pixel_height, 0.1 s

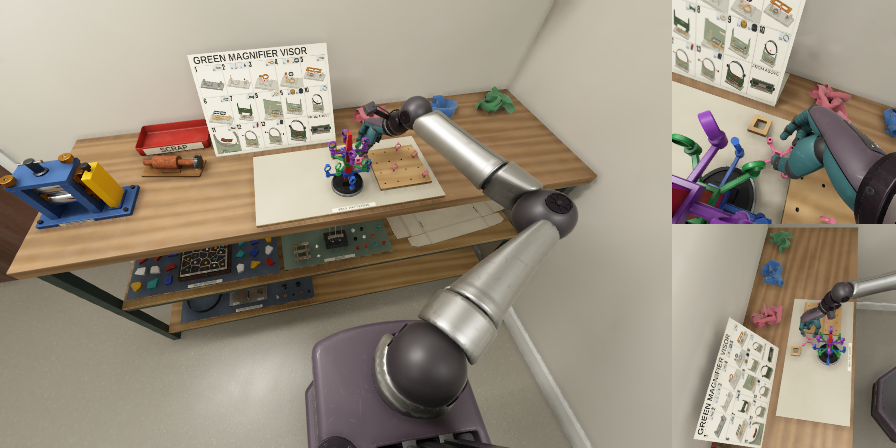R 76 568 689, -40 91 -7, -17 0 99, 16, tips 15 25 124, 15 68 126, 7 43 74, -10 40 66, -21 40 59. Base. Camera 642, 0 82 57, 100 0 0

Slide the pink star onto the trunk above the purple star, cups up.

R359152055500500500501t500500500i500500500m500500499r500500500l500500500 B500500500
